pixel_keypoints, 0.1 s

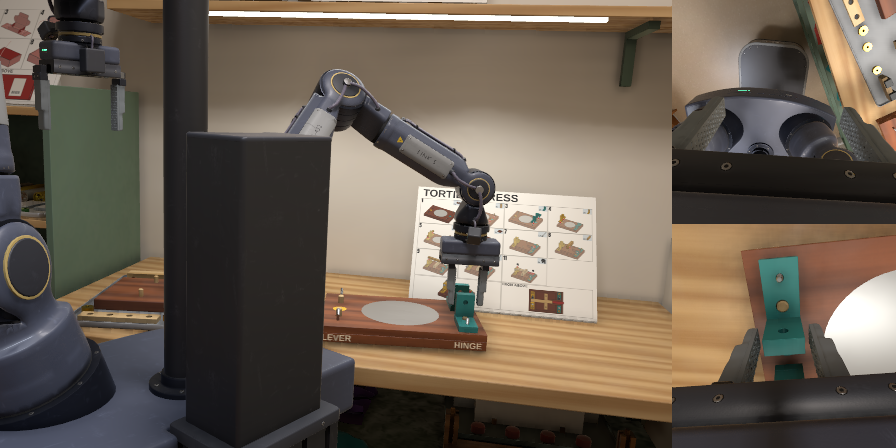R 258 148 1242, -4 98 18, -100 -5 5, 46. L -404 -161 994, -4 98 17, 64 -11 76, 110. Base. Camera 436, 4 -98 -17

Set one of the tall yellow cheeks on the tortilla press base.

R632511498
